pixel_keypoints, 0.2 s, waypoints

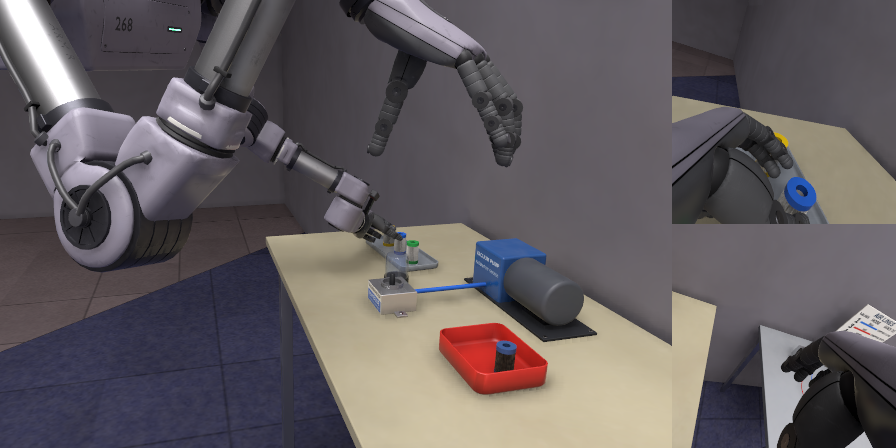R 96 -73 516, -1 96 28, 96 8 -25, 96, tips 15 -12 123, 26 105 124, 5 106 125, -16 106 122, -40 102 103. L 157 26 1488, 82 46 35, 25 27 -93, 44, tips 15 -18 124, 23 -76 125, 5 -77 125, -11 -40 66, -27 -38 59. Base. Camera 1354, 1 -96 -28

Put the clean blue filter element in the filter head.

R608181500 L526489504564524509558516500t500493500i500509500m500509500r500500500l500500500 B500500500
